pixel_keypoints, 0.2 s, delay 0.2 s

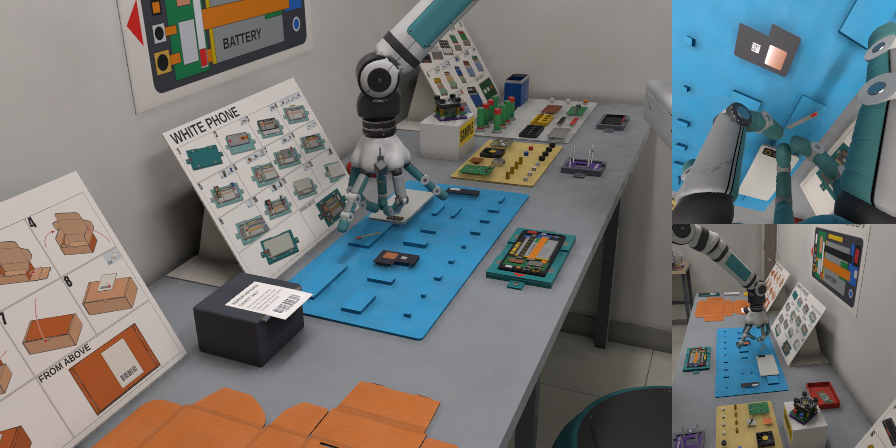R 86 -22 1343, 6 92 39, -55 -29 78, 14, tips 0 -15 132, 113 -37 129, 9 12 133, -9 12 133, -113 -37 129. Base. Camera 576, -6 -92 -39

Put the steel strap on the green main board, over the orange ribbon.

R527392509536489507524479510t500500500i500500500m500500500r500500500l500500500 B500500500
